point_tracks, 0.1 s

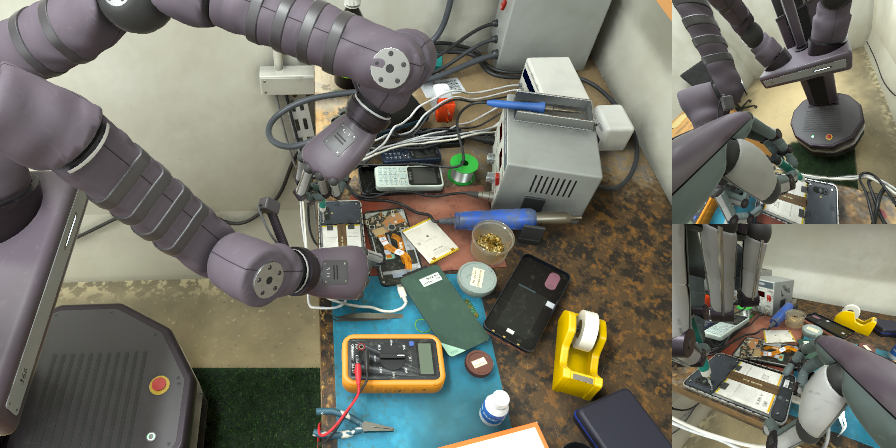R 8 68 915, 3 16 99, 100 -7 -2, 41, tips 14 2 133, 15 81 134, 7 35 80, -9 32 70, -22 32 62. L -21 -57 900, -8 52 85, 79 -49 37, 3, tips 15 -33 139, 24 -49 140, 7 -53 141, -9 -29 61, -22 -33 54. Camera 1549, 1 -63 -78
0: (338.4, 258.5, 0.796)
1: (321.3, 266.8, 0.915)
2: (359.1, 264.2, 0.914)
3: (0.014, 0.002, 0.133)
4: (0.015, 0.081, 0.134)
5: (0.007, 0.035, 0.080)
6: (-0.009, 0.032, 0.070)
7: (-0.022, 0.032, 0.062)
10: (326.6, 137.8, 0.798)
11: (327.6, 183.7, 0.904)
12: (315.9, 190.5, 0.895)
13: (0.015, -0.033, 0.139)
14: (0.024, -0.049, 0.140)
15: (0.007, -0.053, 0.141)
16: (-0.009, -0.029, 0.061)
17: (-0.022, -0.033, 0.054)

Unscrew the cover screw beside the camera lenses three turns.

0: (338.4, 258.8, 0.796)
1: (321.8, 267.0, 0.915)
2: (358.4, 264.5, 0.914)
3: (0.014, 0.003, 0.134)
4: (0.015, 0.079, 0.134)
6: (-0.009, 0.032, 0.069)
10: (326.3, 138.3, 0.798)
11: (326.6, 184.7, 0.903)
12: (316.5, 190.6, 0.896)
13: (0.016, -0.041, 0.137)
14: (0.023, -0.046, 0.138)
15: (0.006, -0.048, 0.138)
17: (-0.022, -0.033, 0.055)
